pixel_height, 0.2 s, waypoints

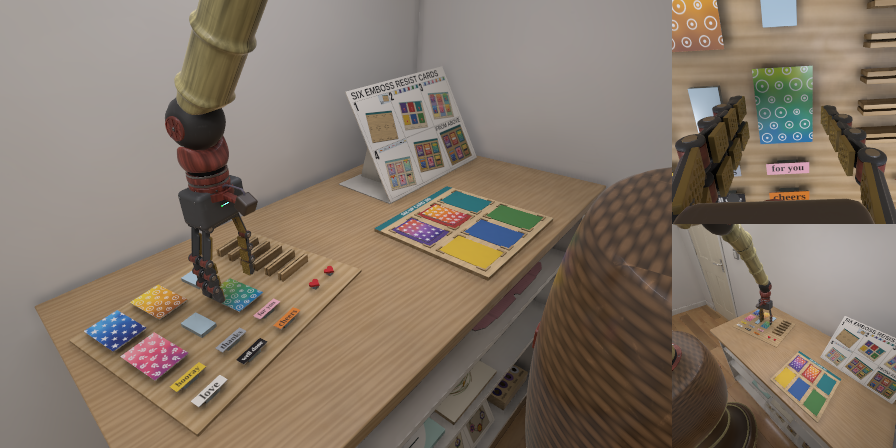R -208 432 594, 0 100 0, 56 0 83, 71. Base. Camera 489, -2 49 87, 100 5 0

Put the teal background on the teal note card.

R230275057500500501500 B500500500
